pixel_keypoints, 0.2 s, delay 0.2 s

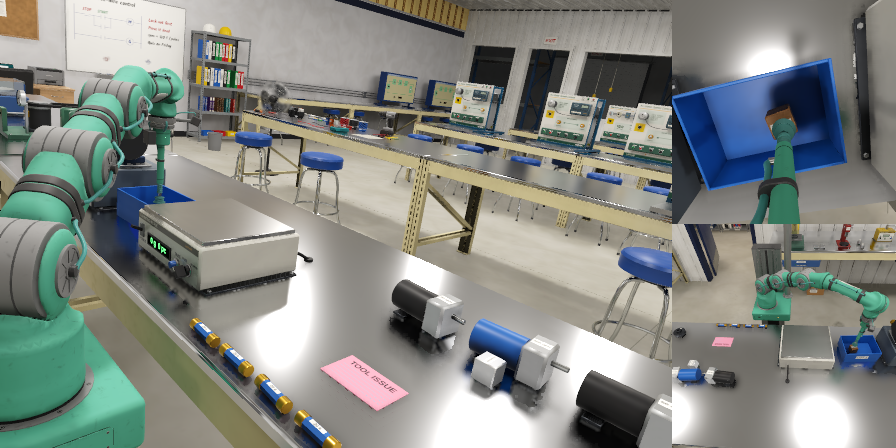R -489 -60 1357, -14 95 28, 68 30 -67, 40. Camera 459, 13 -95 -28

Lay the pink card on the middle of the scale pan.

R334373458
